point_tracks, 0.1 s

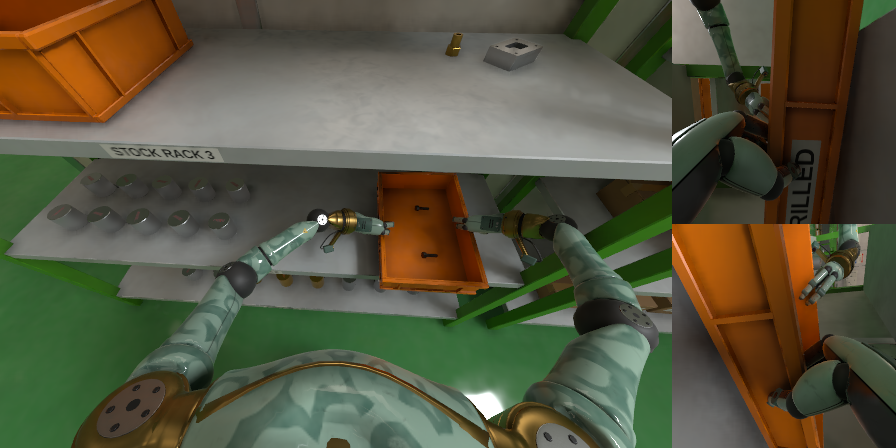R 352 2 631, 0 -3 100, -99 -14 -1, 0, tips 11 34 104, 17 44 105, 3 46 105. L 129 6 632, 49 -6 87, -87 -12 48, 0, tips 15 -36 101, 21 -47 103, 3 -47 102. Camera 578, 0 -57 -82
0: (489.6, 225.5, 0.511)
1: (463.6, 224.1, 0.631)
2: (456.6, 223.1, 0.631)
3: (0.011, 0.034, 0.104)
4: (0.017, 0.044, 0.105)
5: (0.003, 0.046, 0.105)
10: (364.5, 228.4, 0.528)
11: (377.2, 224.6, 0.637)
12: (384.1, 225.5, 0.627)
13: (0.015, -0.036, 0.101)
14: (0.021, -0.047, 0.103)
15: (0.003, -0.047, 0.102)

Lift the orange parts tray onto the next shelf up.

0: (490.5, 224.3, 0.506)
1: (464.1, 223.1, 0.626)
2: (457.1, 222.1, 0.626)
3: (0.018, 0.068, 0.083)
4: (0.016, 0.021, 0.092)
5: (0.004, 0.033, 0.098)
10: (364.2, 227.9, 0.522)
11: (377.8, 224.1, 0.631)
12: (384.6, 225.0, 0.621)
13: (0.017, -0.062, 0.086)
14: (0.016, -0.030, 0.096)
15: (0.004, -0.040, 0.099)
